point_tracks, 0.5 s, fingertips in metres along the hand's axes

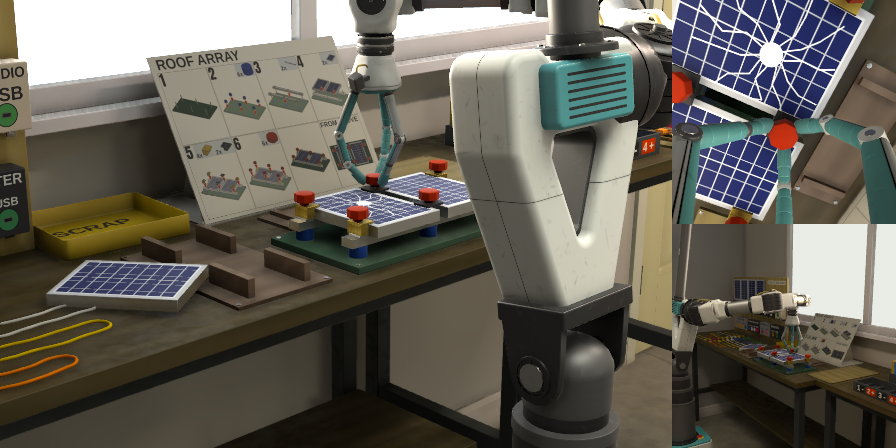R 63 -76 1831, 0 96 29, -61 -22 76, 24, tips 0 -19 198, 14 10 199, -16 10 198. Base. Camera 525, 0 -96 -29
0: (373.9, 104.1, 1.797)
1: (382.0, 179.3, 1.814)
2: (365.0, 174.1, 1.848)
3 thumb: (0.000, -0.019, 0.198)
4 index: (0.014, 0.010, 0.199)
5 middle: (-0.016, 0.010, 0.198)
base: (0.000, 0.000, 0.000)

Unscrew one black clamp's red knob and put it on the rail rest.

0: (374.8, 102.9, 1.796)
1: (388.6, 177.1, 1.819)
2: (360.4, 174.0, 1.841)
3 thumb: (0.000, -0.022, 0.198)
4 index: (0.017, 0.012, 0.199)
5 middle: (-0.019, 0.012, 0.199)
